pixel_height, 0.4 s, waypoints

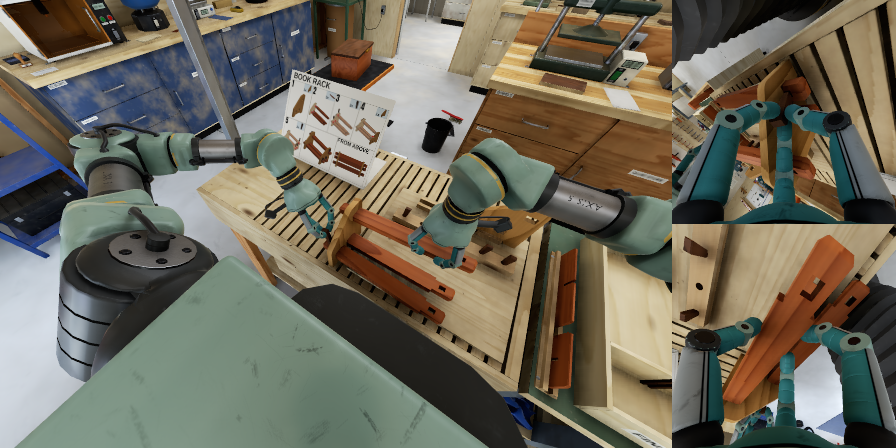R 218 453 257, 4 100 6, -59 7 -81, 41, tips 0 -35 147, 20 16 144, -19 16 144. L -34 508 348, 46 81 -35, -66 58 47, 8, tips 0 10 145, 12 -6 146, -11 -6 146. Base. Camera 613, 0 81 59, 100 0 0

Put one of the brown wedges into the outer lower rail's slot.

R431248160500500500485t500514496i498491498m502492498 L324229103499502501492t500499500i496501499m503501499 B500500500
